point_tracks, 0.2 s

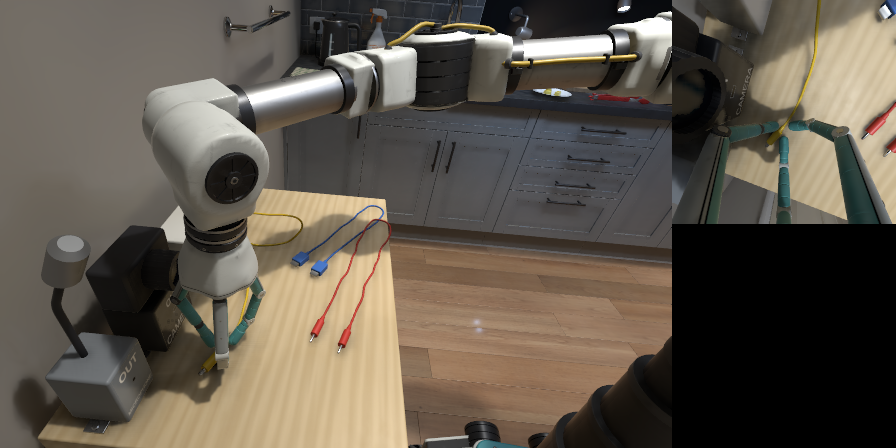R -157 167 482, -17 77 61, 95 29 -10, 17, tips 0 -15 199, 13 7 200, -13 7 199. Camera 445, 6 -81 -58
0: (219.1, 286.6, 0.409)
1: (209.8, 339.3, 0.484)
2: (234.5, 348.0, 0.480)
3: (0.000, -0.015, 0.199)
4: (0.013, 0.007, 0.200)
5: (-0.013, 0.007, 0.199)

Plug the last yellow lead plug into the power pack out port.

0: (219.0, 291.6, 0.413)
1: (211.4, 343.7, 0.488)
2: (232.2, 351.1, 0.485)
3: (0.000, -0.012, 0.199)
4: (0.009, 0.005, 0.200)
5: (-0.010, 0.006, 0.199)
